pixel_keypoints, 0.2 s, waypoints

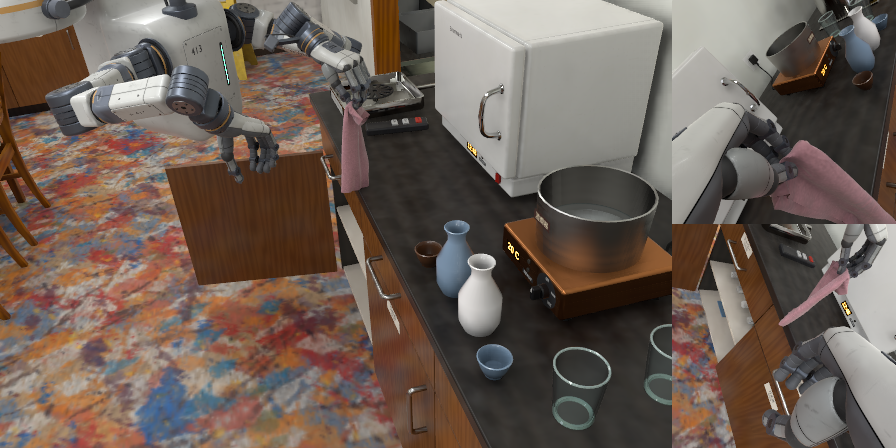R -164 -100 1096, 10 83 54, 55 -50 67, 30, tips 15 24 124, 21 69 126, 4 69 125, -13 69 122, -27 72 110. L 31 -261 1276, 30 88 36, -73 -3 68, 0, tips 17 -49 124, 21 -65 125, 3 -59 126, -13 -56 122, -27 -58 110. Camera 1494, -10 -83 -55

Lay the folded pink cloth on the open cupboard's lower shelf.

R399328500401429499421409502t500500500i500500499m500501500r500500500l500500500 L483249508496332503502330502t500482492i500510497m501508496r500500500l500500500
